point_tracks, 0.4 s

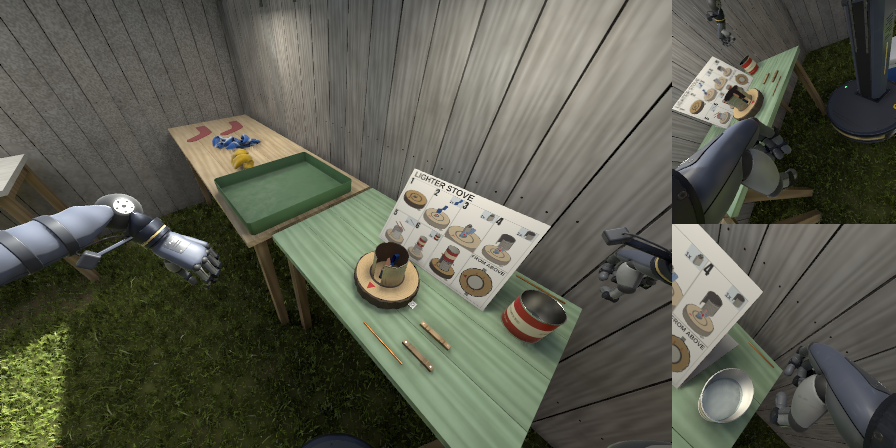R 586 139 494, 0 76 65, 62 -51 60, 15, tips 17 25 106, 17 66 107, 6 44 74, -10 40 66, -22 39 59. L -337 144 556, -3 75 66, -99 -11 8, 23, tips 15 -28 124, 21 -66 125, 4 -66 125, -12 -67 122, -27 -69 110. Base. Camera 651, 0 -76 -65
0: (650.5, 248.7, 0.416)
1: (601.2, 291.3, 0.484)
2: (599.7, 280.5, 0.505)
3: (0.017, 0.025, 0.106)
4: (0.017, 0.066, 0.107)
5: (0.006, 0.044, 0.074)
6: (-0.010, 0.040, 0.066)
7: (-0.022, 0.039, 0.059)
10: (178.1, 248.2, 0.477)
11: (190.9, 279.8, 0.558)
12: (207.3, 282.1, 0.554)
13: (0.015, -0.028, 0.124)
14: (0.021, -0.066, 0.125)
15: (0.004, -0.066, 0.125)
16: (-0.012, -0.067, 0.122)
17: (-0.027, -0.069, 0.110)
base: (0.000, 0.000, 0.000)

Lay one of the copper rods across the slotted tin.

0: (635.4, 248.4, 0.487)
1: (592.8, 284.8, 0.557)
2: (594.7, 277.0, 0.574)
3: (0.017, 0.026, 0.107)
4: (0.017, 0.067, 0.108)
7: (-0.021, 0.039, 0.060)
10: (178.4, 248.2, 0.477)
11: (191.1, 279.8, 0.558)
12: (207.6, 282.1, 0.555)
16: (-0.012, -0.067, 0.121)
17: (-0.027, -0.069, 0.109)
